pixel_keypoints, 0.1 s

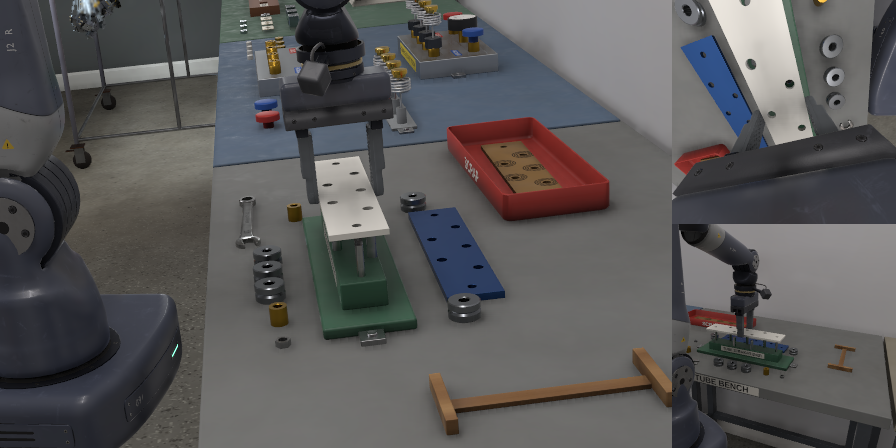R 9 -39 1172, 10 94 33, -99 13 -6, 58. Base. Camera 454, -9 -94 -34

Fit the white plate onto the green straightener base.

R496287502539447502477458503
